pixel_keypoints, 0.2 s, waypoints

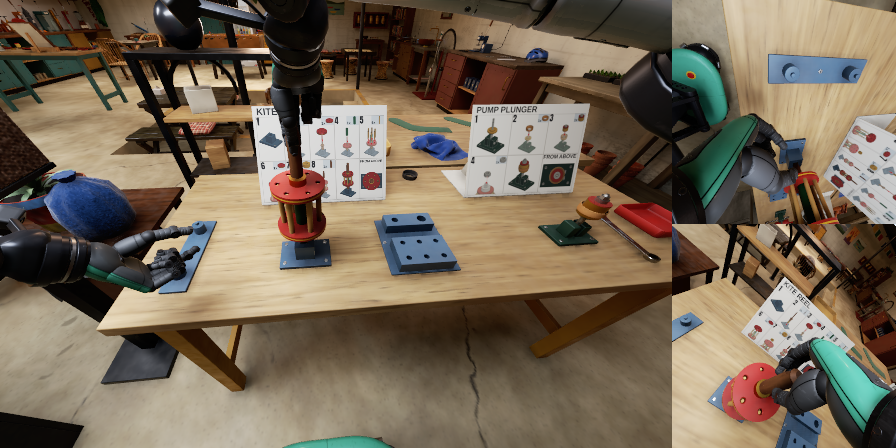R -75 -141 390, -2 74 67, -18 -66 73, 18, tips 15 30 124, 24 63 125, 7 64 126, -10 42 57, -22 41 52. L -278 34 420, 66 -39 64, 11 -79 -60, 18, tips 15 -24 125, 15 -70 126, 6 -43 74, -10 -40 66, -22 -39 59. Base. Head -5 32. Camera 1248, 2 -73 -68

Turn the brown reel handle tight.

R446250499453381514459374484t502510498i499496499m500494498r500500500l501500500 L268576502349516506355534497t500499500i500500500m499500500r500501500l500500500 B500500500 E501499
